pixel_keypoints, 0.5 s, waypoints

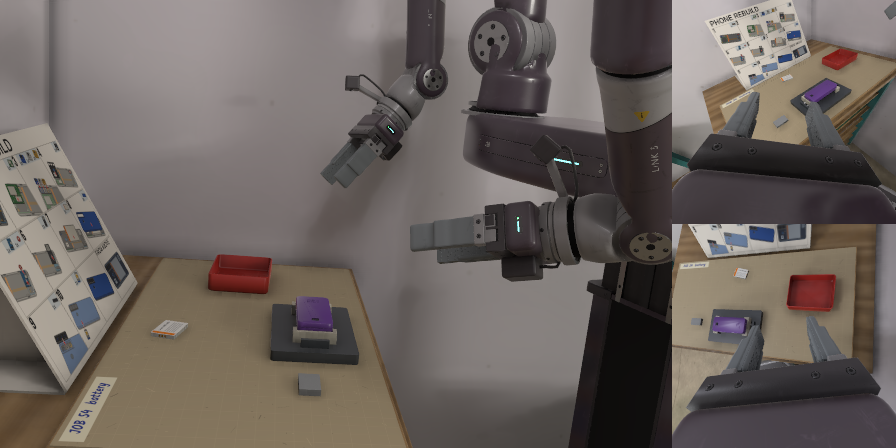R 2 -80 1218, -67 73 -12, -32 -13 94, 61. L 111 23 814, -87 11 48, 50 21 84, 66. Base. Camera 391, 8 -97 -21

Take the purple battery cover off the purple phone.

R520370489509462476471453456 L660457523600554515552504559
